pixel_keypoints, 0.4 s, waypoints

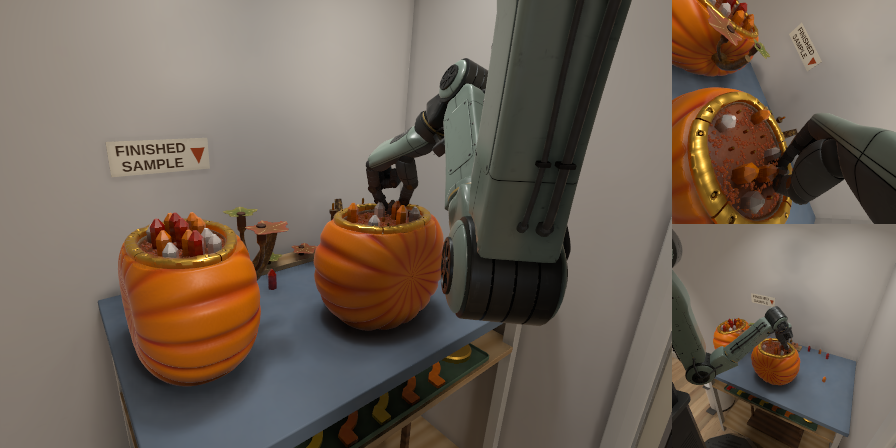R 113 -41 764, 11 80 59, -89 -19 42, 3, tips 18 40 149, 21 72 150, 8 54 76, -13 51 68. Base. Camera 414, 2 -95 -31

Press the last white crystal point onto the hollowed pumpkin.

R552369494561455490548451495t500498500i500501500m500500500r500500500 B500500500
